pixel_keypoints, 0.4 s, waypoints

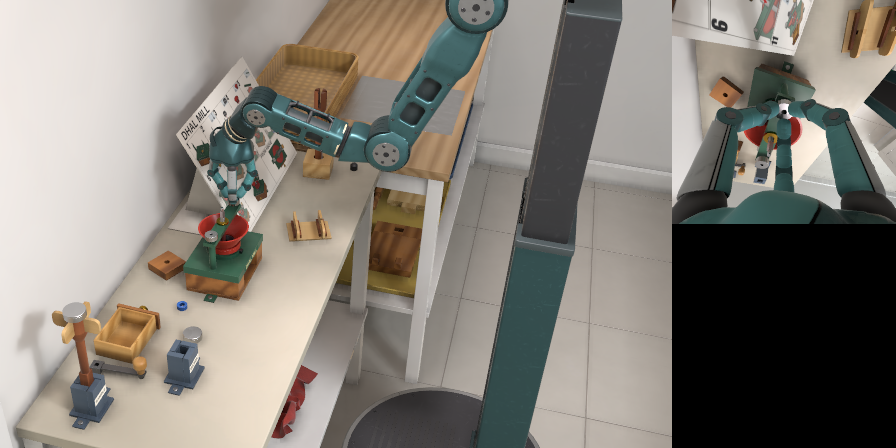R -223 -65 1893, -4 81 59, 90 29 -33, 14, tips 0 -16 152, 13 7 152, -13 8 152. Base. Camera 1229, 4 -81 -58

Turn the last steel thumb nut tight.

R395388502396450507398466496t500501500i500500501m500500500 B500500500
